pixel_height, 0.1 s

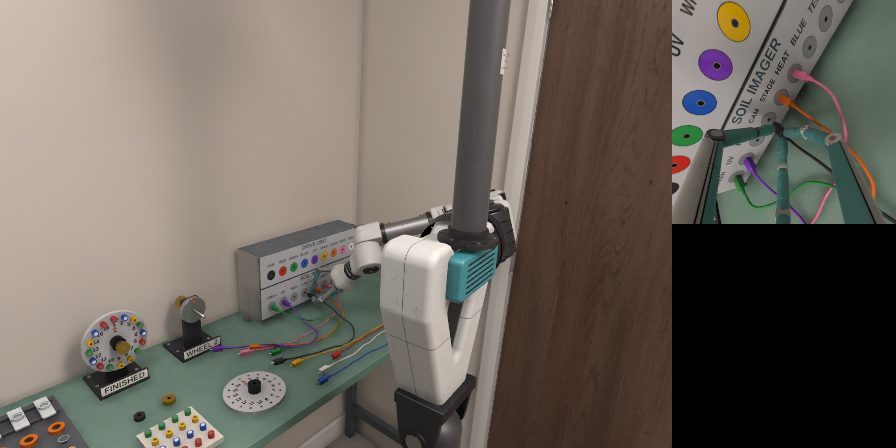R -53 662 1333, -54 67 51, 49 74 -46, 12, tips 0 -22 199, 7 1 201, -7 2 201. Base. Camera 716, 1 29 96, 100 -2 0

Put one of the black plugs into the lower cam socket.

R314295053507503508511t500500499i478498491m522497491 B500500500
